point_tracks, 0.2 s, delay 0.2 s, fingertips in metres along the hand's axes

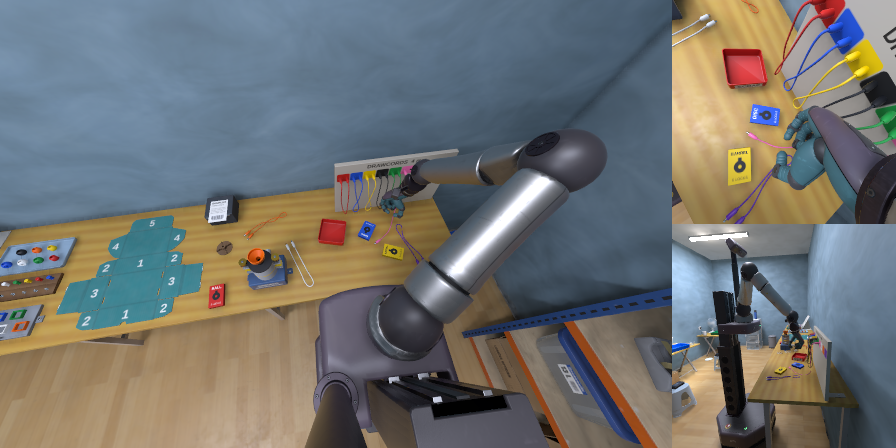R 219 -33 879, 14 79 59, -62 -40 68, 9, tips 17 30 107, 18 64 107, 6 43 74, -10 40 66, -22 39 60. Base. Camera 901, 0 -51 -86
0: (391.0, 187.6, 0.808)
1: (393.9, 216.1, 0.869)
2: (388.0, 213.3, 0.889)
3 thumb: (0.017, 0.030, 0.107)
4 index: (0.018, 0.064, 0.107)
5 middle: (0.006, 0.043, 0.074)
6 ring: (-0.010, 0.040, 0.066)
7 little: (-0.022, 0.039, 0.060)
base: (0.000, 0.000, 0.000)

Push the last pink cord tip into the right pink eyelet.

0: (392.6, 204.3, 0.870)
1: (389.0, 226.7, 0.953)
2: (382.4, 224.3, 0.960)
3 thumb: (0.017, 0.029, 0.106)
6 ring: (-0.010, 0.040, 0.067)
